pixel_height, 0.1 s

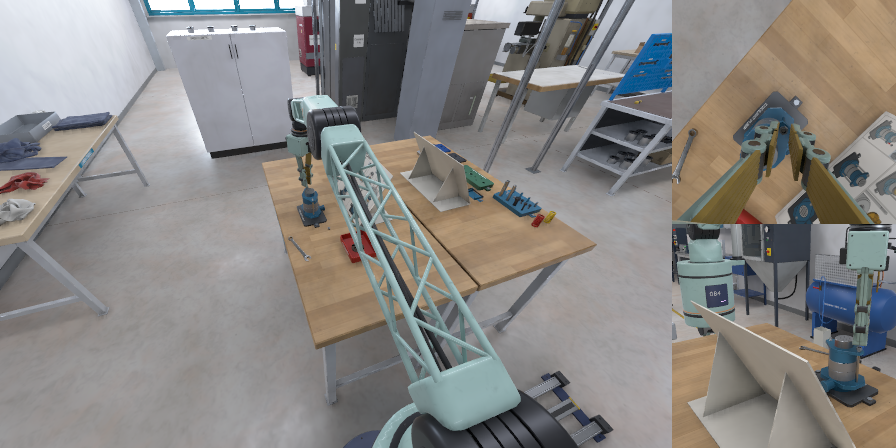R -145 684 1086, 0 100 1, 58 -1 82, 18. Camera 858, 0 66 75, 100 0 0

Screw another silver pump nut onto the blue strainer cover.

R305180174499468500500
